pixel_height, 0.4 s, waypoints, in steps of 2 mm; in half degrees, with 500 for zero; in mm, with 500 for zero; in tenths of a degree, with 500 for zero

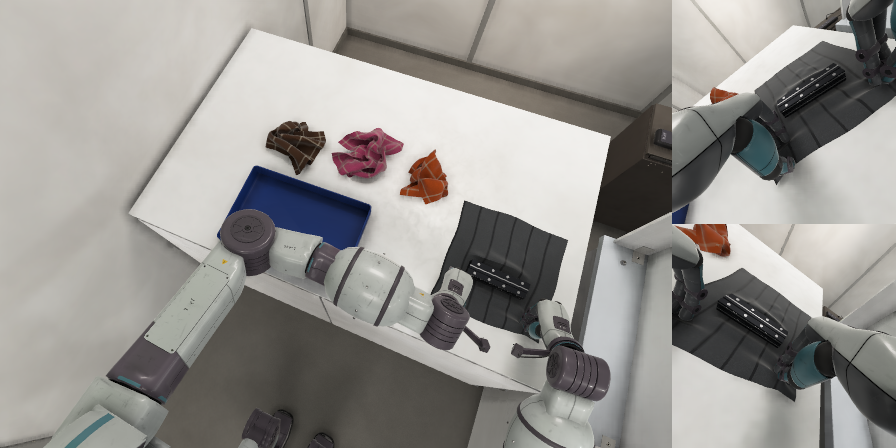R 450 1009 105, -1 100 -1, 41 1 91, 0, tips 22 57 152, 32 64 155, 7 57 153. L 257 1021 181, 0 100 0, -45 0 -89, 28, tips 22 -33 153, 29 -82 155, 6 -81 154. Base. Camera 1847, -4 93 36, 100 4 0

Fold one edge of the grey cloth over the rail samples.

R528324419500500500500t504531484i496474487m499492495 L446296410499500501472t502478494i500516496m501510497 B500500500
